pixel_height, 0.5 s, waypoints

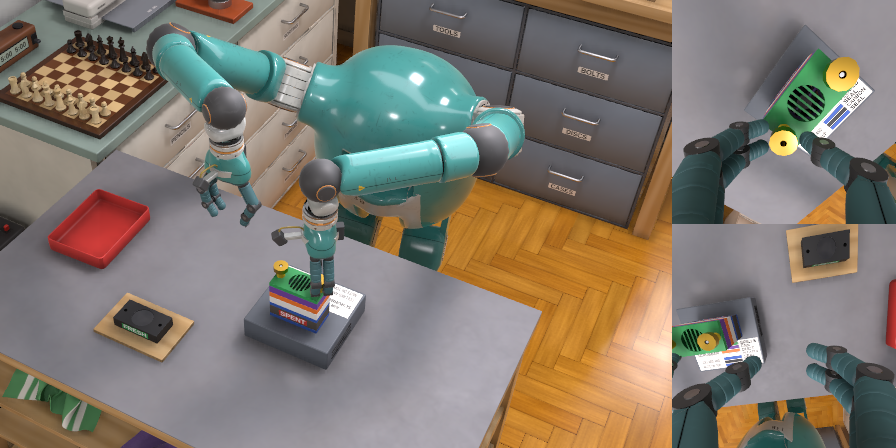R -156 1132 1236, 0 100 0, -84 0 54, 45, tips 0 -32 145, 12 30 146, -12 30 146. L 9 1197 1134, 1 100 0, -14 0 99, 30, tips 0 24 145, 12 -23 146, -12 -23 146. Base. Camera 1366, 2 68 73, 100 -3 0

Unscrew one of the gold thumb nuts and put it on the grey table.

R230211234500500500501t500500500i500500500m500500500 L318278169501628500499t500500500i500500500m500500500
